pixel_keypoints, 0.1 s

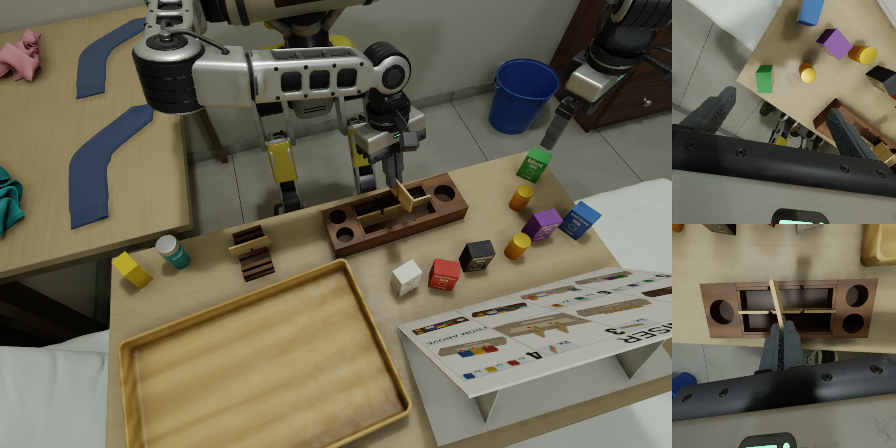R 107 -83 705, 17 69 71, -87 45 -22, 3. L 402 -172 658, 6 51 86, -76 58 -30, 110. Base. Camera 1471, -5 -51 -86

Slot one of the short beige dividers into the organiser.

R565342516571425511562430515 L769258500 B500500500
